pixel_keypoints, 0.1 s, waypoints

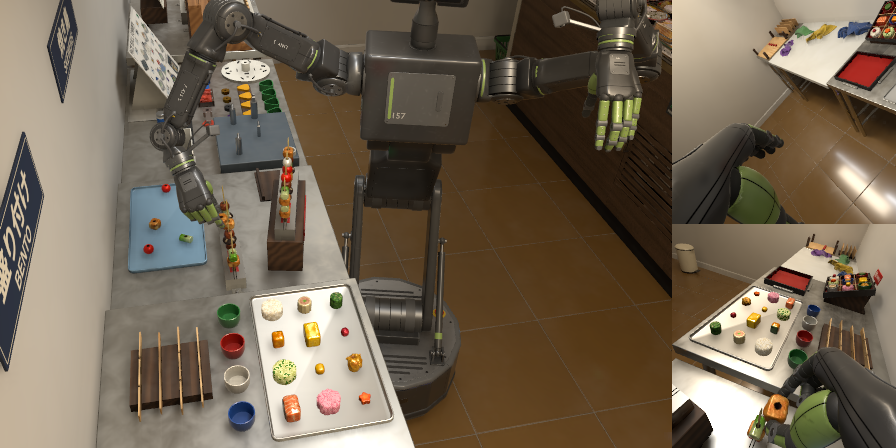R -274 -12 1533, 37 66 66, 22 62 -75, 15, tips 15 24 124, 15 65 126, 6 44 69, -10 41 61, -22 40 55. L 482 -181 1217, -3 78 63, 5 -63 78, 96, tips 15 12 123, 21 -106 124, 4 -106 125, -13 -107 122, -28 -104 102. Base. Camera 1161, 3 -78 -63

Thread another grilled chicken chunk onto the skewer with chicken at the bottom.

R365442503391491500391499507t501506499i501494499m500500500r500500500l500500500 L776267500748333500765380500 B499501500
